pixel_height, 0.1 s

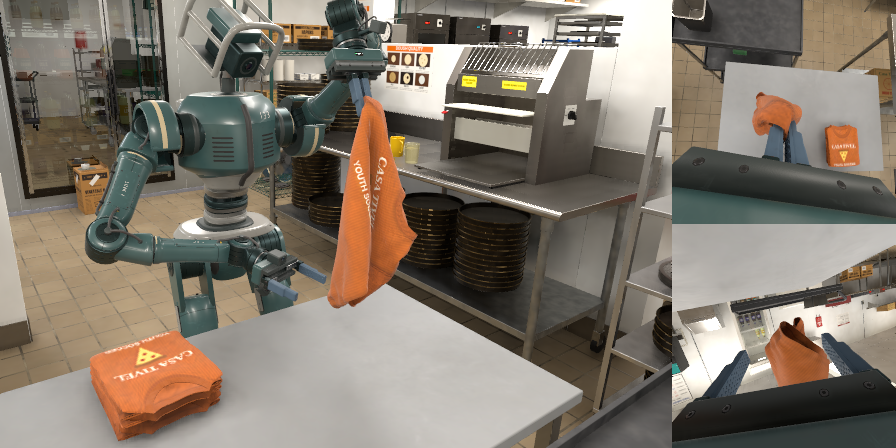R -54 526 1111, 82 17 -54, 55 0 84, 100. L 59 124 1077, 21 87 -45, -90 -1 -44, 5. Base. Camera 675, 1 32 95, 100 -2 0

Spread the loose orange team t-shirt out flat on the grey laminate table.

R316290143499510500496 L364109551500500500495 B500500500
